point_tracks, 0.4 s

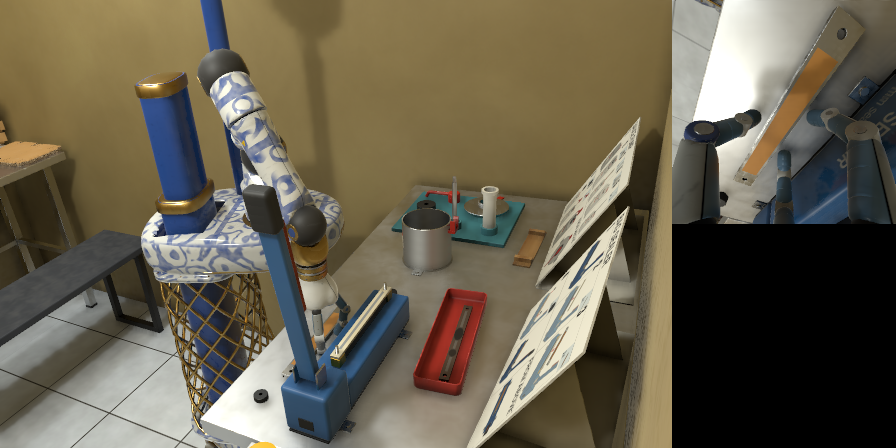R -29 226 1157, 10 89 44, 88 13 -45, 59, tips 0 -38 146, 33 19 146, -32 19 146. Base. Camera 1533, -10 -89 -45
0: (313.5, 285.5, 1.104)
1: (303.4, 331.7, 1.175)
2: (337.8, 340.3, 1.140)
3: (0.000, -0.038, 0.146)
4: (0.033, 0.019, 0.146)
5: (-0.032, 0.019, 0.146)
base: (0.000, 0.000, 0.000)

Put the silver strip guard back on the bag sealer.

0: (313.6, 285.4, 1.104)
1: (309.4, 333.2, 1.169)
2: (331.5, 338.7, 1.146)
3: (0.000, -0.021, 0.146)
4: (0.019, 0.011, 0.146)
5: (-0.020, 0.011, 0.146)
